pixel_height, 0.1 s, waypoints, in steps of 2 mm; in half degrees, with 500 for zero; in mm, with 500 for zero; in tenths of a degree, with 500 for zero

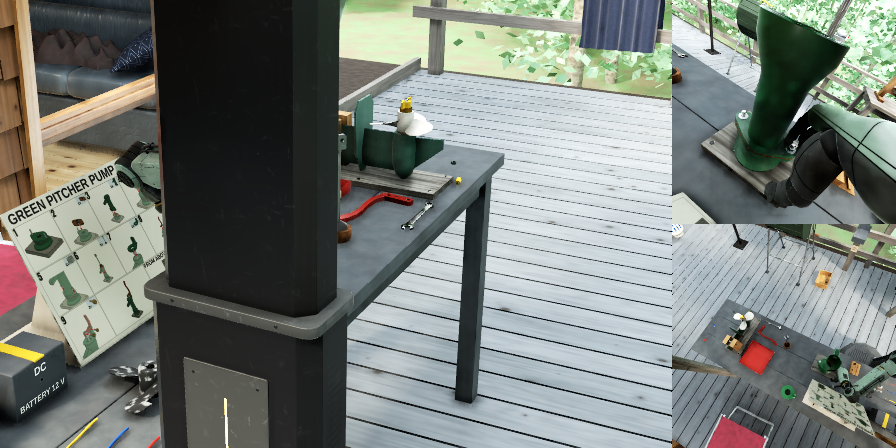R -216 887 1923, 6 97 23, 96 0 -27, 46, tips 20 11 148, 20 101 148, 8 52 89, -13 48 80. Base. Camera 1761, 0 38 92, 100 -1 0

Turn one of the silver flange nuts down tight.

R216267437500499501499t500500500i499500500m500500500r500500500 B500500500
